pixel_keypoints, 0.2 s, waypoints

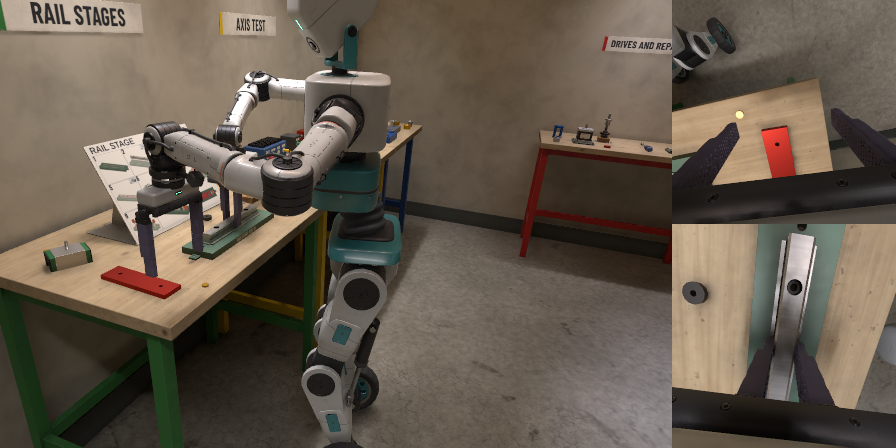R -314 -10 1412, -5 92 38, 93 18 -32, 28. L -346 72 1006, -5 92 38, -43 33 -84, 128. Base. Camera 588, 5 -92 -38

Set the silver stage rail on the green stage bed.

R394440502387494503405499500 L336471500315569500363530501 B500500500
